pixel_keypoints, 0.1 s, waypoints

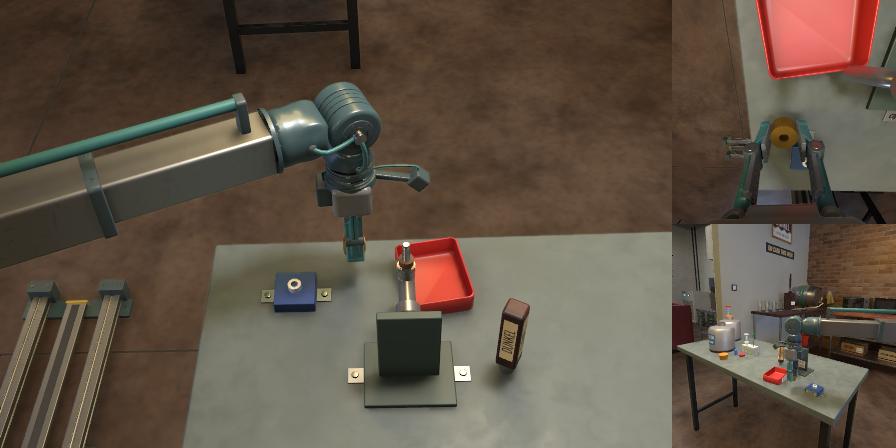R 27 26 1155, 6 69 72, 5 72 -69, 31. Base. Camera 919, -7 -69 -72

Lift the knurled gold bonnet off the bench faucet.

R513458521517537510517551529 B500501500
